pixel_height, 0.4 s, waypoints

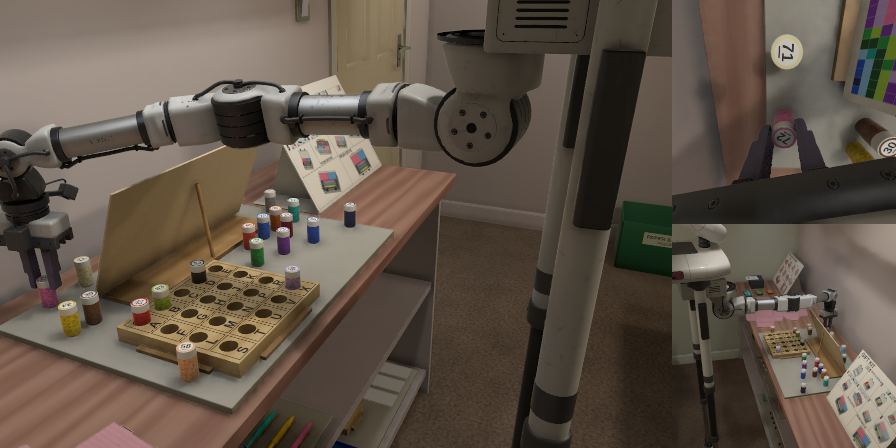R -499 465 856, 0 100 2, 98 0 -18, 25. Base. Camera 525, 0 39 92, 100 1 0

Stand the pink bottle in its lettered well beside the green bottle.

R038261111500500500492 B500500500
